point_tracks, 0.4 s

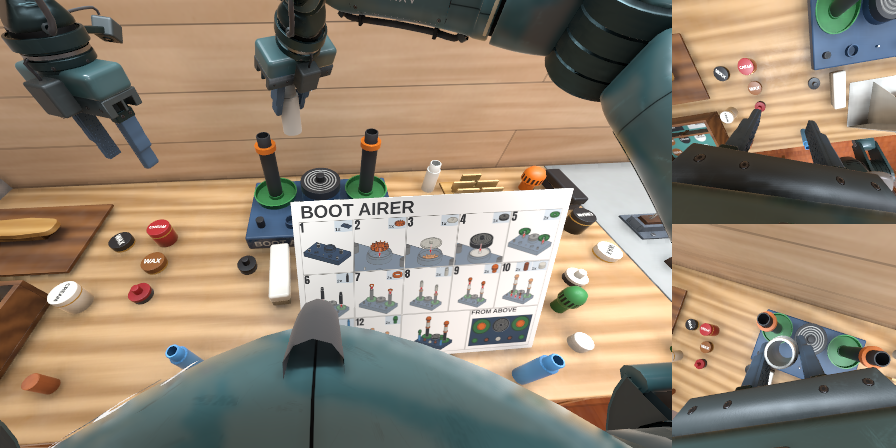R -86 -219 484, -27 28 92, 82 -43 38, 35. L -307 -105 392, -1 65 76, 95 25 -21, 62. Base. Head -3 49. Camera 530, 0 -65 -76
0: (297.3, 43.3, 0.374)
1: (274.1, 106.7, 0.474)
2: (300.9, 99.0, 0.495)
10: (65.2, 61.8, 0.301)
11: (149.5, 157.8, 0.383)
12: (105.8, 147.0, 0.400)
base: (0.000, 0.000, 0.000)
head: (-0.059, 0.860)

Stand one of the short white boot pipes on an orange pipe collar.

0: (265.8, 46.1, 0.383)
1: (249.2, 107.6, 0.482)
2: (273.6, 100.0, 0.503)
10: (65.1, 61.9, 0.301)
11: (149.4, 157.8, 0.383)
12: (105.7, 147.1, 0.400)
head: (-0.060, 0.859)
